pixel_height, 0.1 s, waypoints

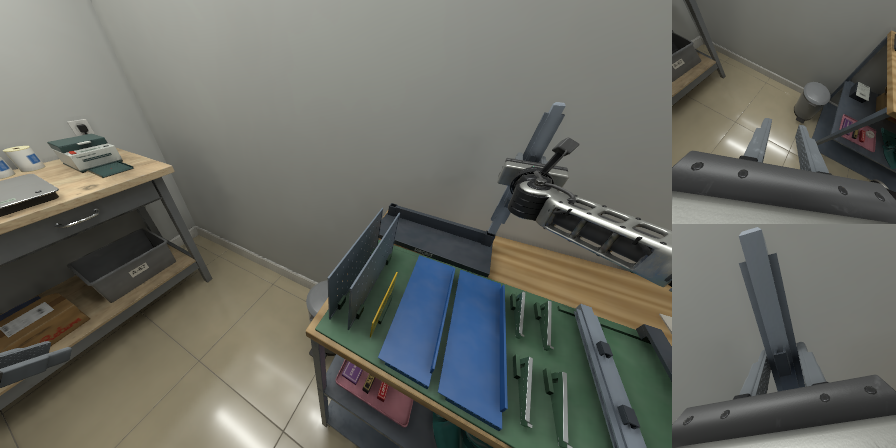R 488 206 550, 53 -7 84, 84 0 -54, 36. L -464 383 165, 16 67 73, 98 0 -21, 35. Base. Head -13 37. Camera 507, 0 60 80, 100 0 0

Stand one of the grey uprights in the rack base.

R527162293500499500464 L047353124500500500500 B500500501
